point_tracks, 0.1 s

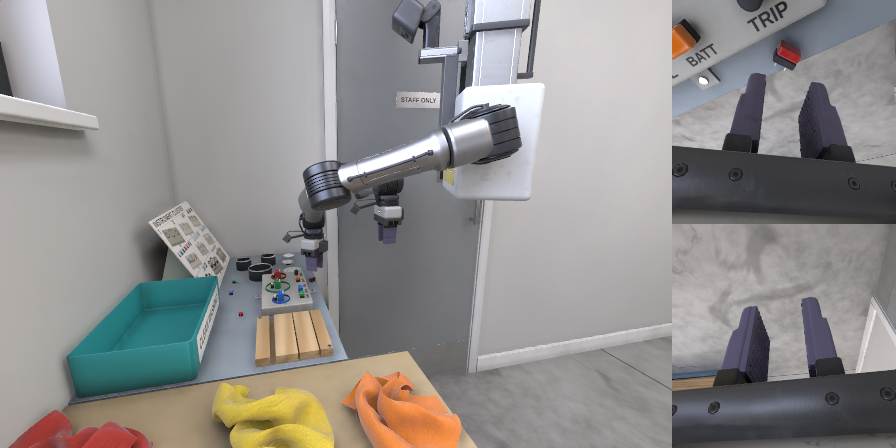R 157 44 944, 1 98 21, -23 -20 95, 29. L -75 147 1075, 1 98 21, 43 -20 88, 29. Base. Camera 1292, -1 -98 -22
0: (386.6, 198.6, 0.919)
1: (388.9, 239.0, 0.921)
2: (382.8, 235.1, 0.968)
10: (312.9, 231.5, 1.049)
11: (317.0, 262.3, 1.097)
12: (310.2, 266.8, 1.053)
base: (0.000, 0.000, 0.000)

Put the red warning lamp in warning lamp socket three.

0: (386.7, 198.6, 0.919)
1: (389.0, 239.1, 0.921)
2: (382.8, 235.2, 0.967)
10: (312.4, 232.0, 1.046)
11: (318.4, 263.2, 1.090)
12: (308.5, 267.0, 1.054)
